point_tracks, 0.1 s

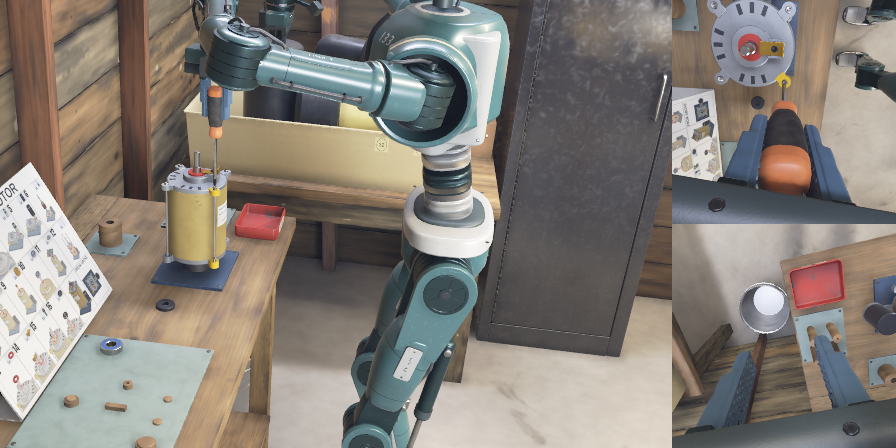R -131 -368 1975, -6 89 45, -10 44 -89, 50. L -229 -215 1662, -8 90 43, 96 19 -22, 29. Base. Camera 921, 7 -90 -43
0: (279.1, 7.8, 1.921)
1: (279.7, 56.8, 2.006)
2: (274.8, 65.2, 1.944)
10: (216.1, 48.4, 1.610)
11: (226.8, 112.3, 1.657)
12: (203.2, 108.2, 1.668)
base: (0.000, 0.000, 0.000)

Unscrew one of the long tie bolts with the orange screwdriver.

0: (279.3, 7.9, 1.921)
1: (279.9, 56.8, 2.006)
2: (274.9, 65.2, 1.944)
10: (217.2, 46.2, 1.609)
11: (219.2, 109.6, 1.655)
12: (211.7, 106.7, 1.667)
